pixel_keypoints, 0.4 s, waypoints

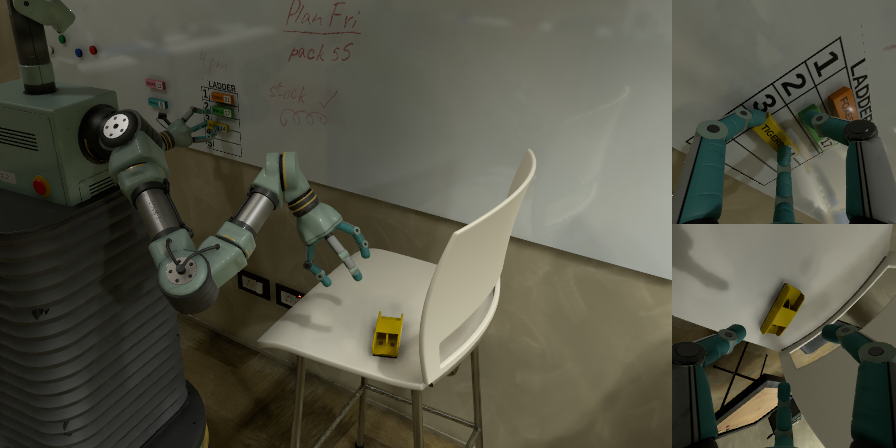R 26 91 1301, 55 81 23, 81 -45 -37, 95, tips 0 -56 146, 48 28 146, -48 28 146. L -413 -331 2080, 70 -45 56, -8 -83 -56, 50, tips 0 33 146, 28 -16 146, -29 -16 147. Base. Camera 1521, 0 -90 -44

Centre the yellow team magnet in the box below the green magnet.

R479493500488583501536546499t500500500i500500500m501500500 L348368493376335495380360492t500500500i497500499m500497501 B500500500
